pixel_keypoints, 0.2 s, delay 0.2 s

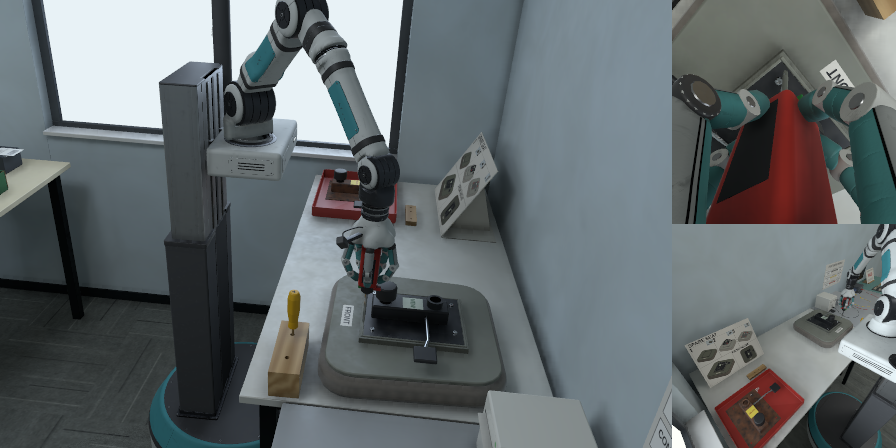R 75 116 1323, -6 89 45, 16 -44 89, 38, tips 0 -29 146, 26 -8 146, 14 22 145, -15 22 145, -25 -7 145. Base. Camera 948, 5 -89 -45

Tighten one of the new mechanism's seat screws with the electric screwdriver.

R544506510539583515541569505t500530482i459511469m482466473r520466472l538510471 B500500500
